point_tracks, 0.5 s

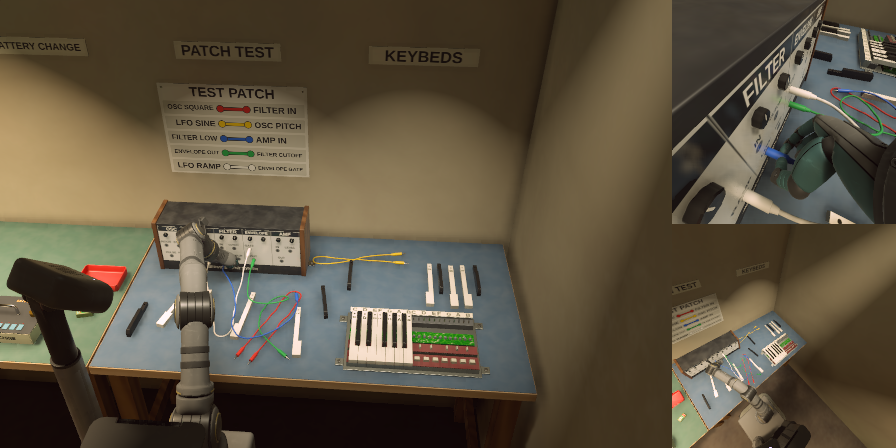R -337 121 1890, -23 32 92, 93 34 11, 0, tips 13 31 90, 15 47 92, 6 38 53. Base. Camera 1244, 0 -81 -58
0: (226.5, 251.6, 1.780)
1: (220.8, 261.7, 1.889)
2: (227.0, 263.9, 1.891)
3: (0.013, 0.031, 0.090)
4: (0.015, 0.047, 0.092)
5: (0.006, 0.038, 0.053)
base: (0.000, 0.000, 0.000)

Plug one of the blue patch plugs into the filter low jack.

0: (226.1, 251.3, 1.779)
1: (220.2, 261.3, 1.888)
2: (226.5, 263.5, 1.890)
3: (0.013, 0.030, 0.090)
4: (0.015, 0.046, 0.092)
